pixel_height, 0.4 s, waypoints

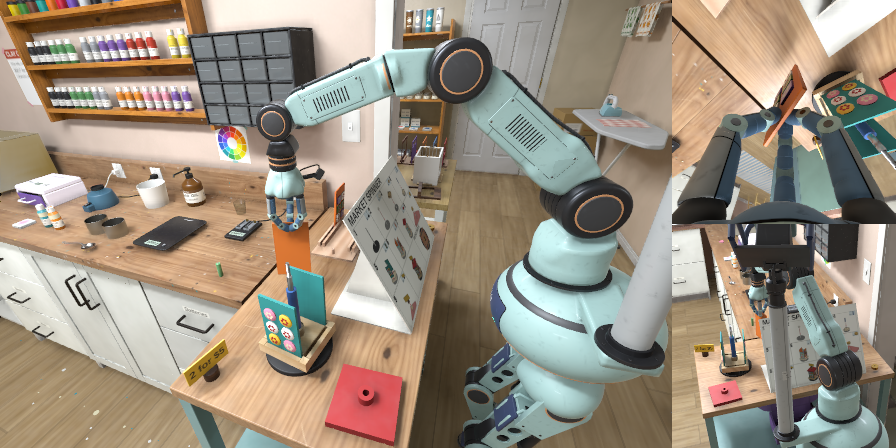R -132 377 674, -3 100 2, 1 2 -100, 2, tips 0 -11 147, 6 5 145, -5 5 146. Base. Camera 603, -2 49 87, 100 5 0

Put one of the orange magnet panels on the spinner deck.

R279241219501448499504t500517491i483489488m518488486
